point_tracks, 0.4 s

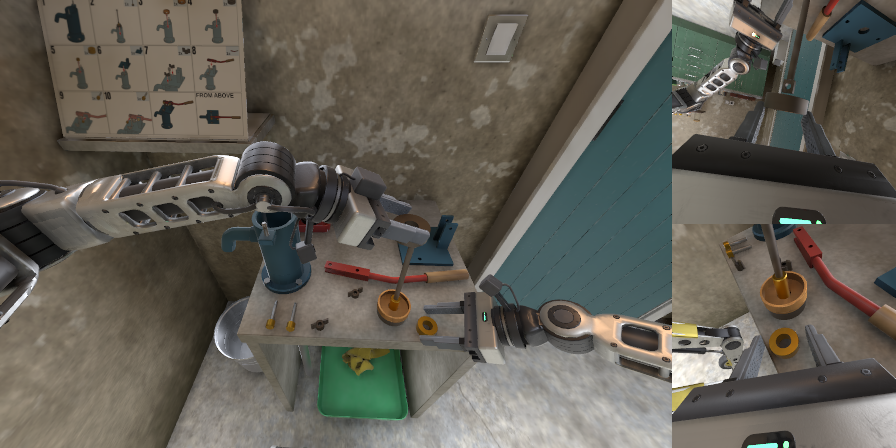R 190 204 484, -75 25 61, 37 -61 70, 58. L 108 -3 349, 88 23 41, -17 -65 74, 51. Base. Head 3 41. Camera 494, 0 -75 -66
0: (497.1, 324.3, 0.410)
1: (426.3, 341.8, 0.456)
2: (429.9, 306.8, 0.511)
10: (336.5, 198.7, 0.300)
11: (399.5, 206.2, 0.375)
12: (419.0, 237.7, 0.322)
base: (0.000, 0.000, 0.000)
head: (0.049, 0.720)

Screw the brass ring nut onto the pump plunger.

0: (497.0, 325.0, 0.410)
1: (426.9, 335.0, 0.467)
2: (429.3, 313.1, 0.501)
10: (344.3, 203.8, 0.307)
11: (405.3, 211.5, 0.379)
12: (423.2, 239.3, 0.332)
head: (0.049, 0.718)
